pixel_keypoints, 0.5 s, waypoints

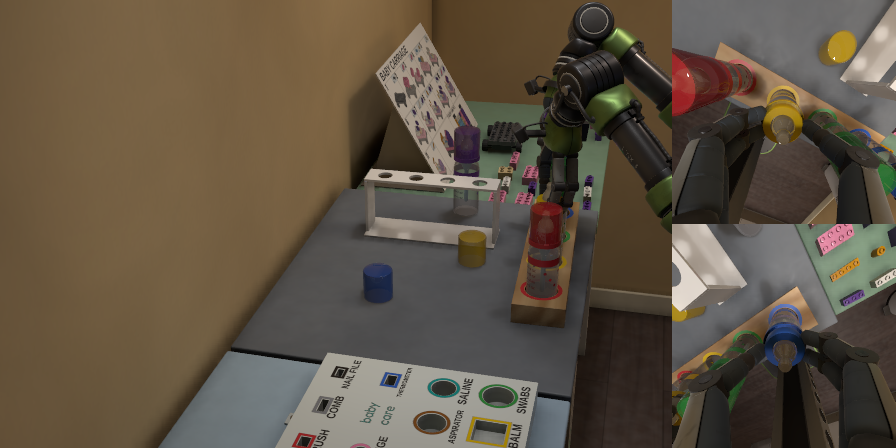R 412 -128 1723, 3 89 45, 70 -34 63, 36, tips 0 -27 145, 12 26 146, -12 26 146. L 357 -45 1555, -6 90 43, -13 -44 89, 36, tips 0 27 145, 12 -27 146, -12 -27 147. Base. Camera 831, -5 -89 -45

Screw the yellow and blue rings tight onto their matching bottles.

R723307502709401512730399491t500511497i500491498m500491498 L726367501712458499711474508t500490497i500507498m500510498 B500500500
